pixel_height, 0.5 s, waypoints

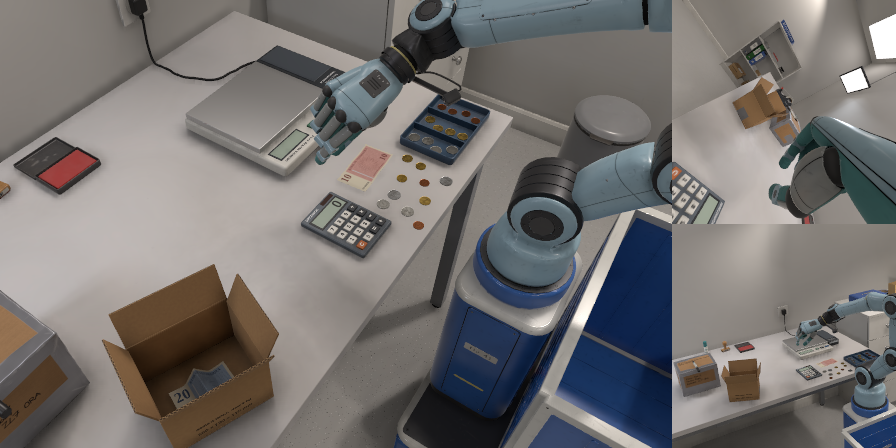R 0 656 730, -50 86 1, -53 -30 -80, 14, tips 18 33 148, 18 78 149, 7 52 88, -12 48 79, -25 47 71. Camera 850, 1 75 66, 100 -1 0

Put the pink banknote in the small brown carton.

R372129110528494486499t500499500i499501500m500500500l500500500
